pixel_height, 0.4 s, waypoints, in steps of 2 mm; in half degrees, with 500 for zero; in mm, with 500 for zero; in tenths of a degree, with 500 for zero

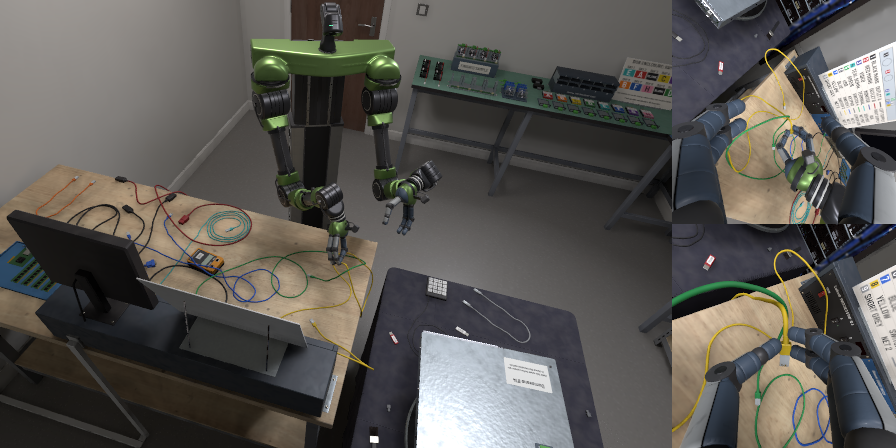R 97 1070 888, 3 64 -76, -57 -62 -54, 6, tips 0 -11 143, 12 12 146, -12 12 147. L 277 918 930, -33 63 -70, -70 -66 -26, 84, tips 0 51 145, 12 -50 147, -12 -50 147. Base. Camera 2107, 6 70 71, 100 -8 0

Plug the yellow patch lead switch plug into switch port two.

R307275520475453552494t500517492i500484493m500483493 L393224594500500500501t500500500i500500500m500500500 B500500500
